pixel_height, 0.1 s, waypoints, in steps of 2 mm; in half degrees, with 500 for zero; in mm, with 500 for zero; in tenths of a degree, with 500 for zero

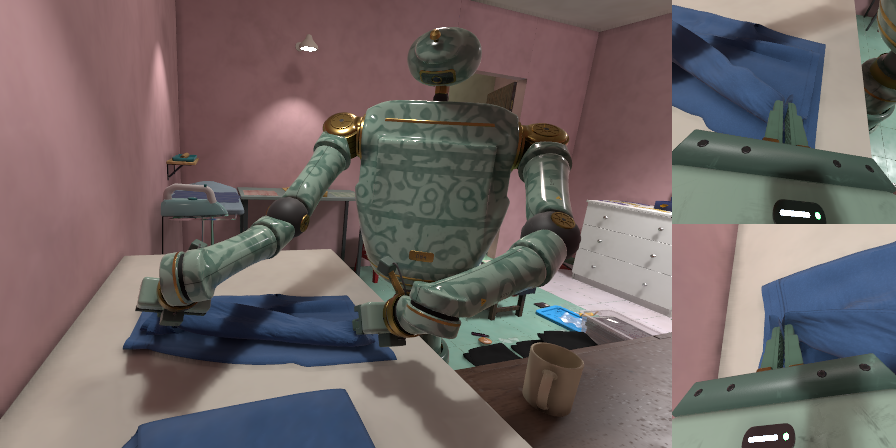R -305 336 614, -48 62 62, 87 25 43, 5. L 72 335 607, -41 56 72, 91 15 40, 6. Base. Camera 1227, 2 22 97, 100 -7 0

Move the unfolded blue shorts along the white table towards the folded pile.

R165315444495498500495 L363328444499500500501 B500500500
